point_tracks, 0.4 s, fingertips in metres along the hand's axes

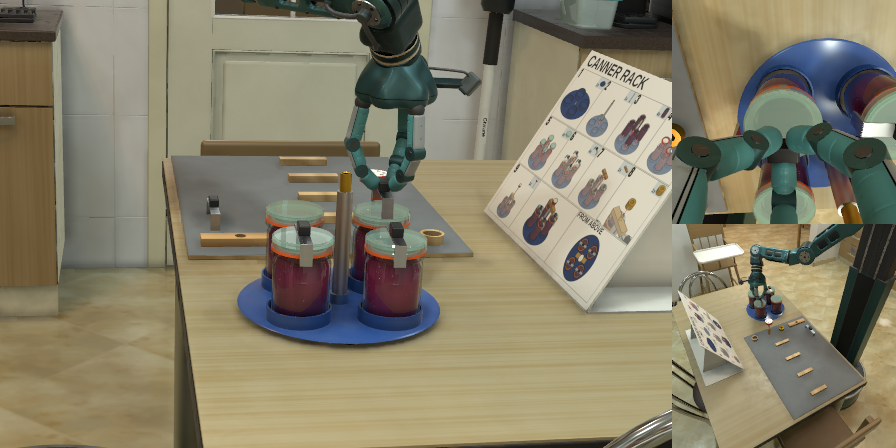R 67 -58 1385, -5 95 30, -40 26 -88, 11, tips 0 -11 152, 9 5 152, -18 10 154. Base. Camera 509, 5 -95 -30
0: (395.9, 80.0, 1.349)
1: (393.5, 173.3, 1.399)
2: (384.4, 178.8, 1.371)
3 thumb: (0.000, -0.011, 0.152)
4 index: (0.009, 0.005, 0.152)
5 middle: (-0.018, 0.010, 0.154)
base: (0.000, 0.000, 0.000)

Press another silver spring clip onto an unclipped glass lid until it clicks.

0: (395.0, 94.3, 1.355)
1: (391.0, 187.8, 1.400)
2: (385.2, 191.5, 1.382)
3 thumb: (0.000, -0.006, 0.150)
4 index: (0.004, 0.003, 0.149)
5 middle: (-0.002, 0.001, 0.145)
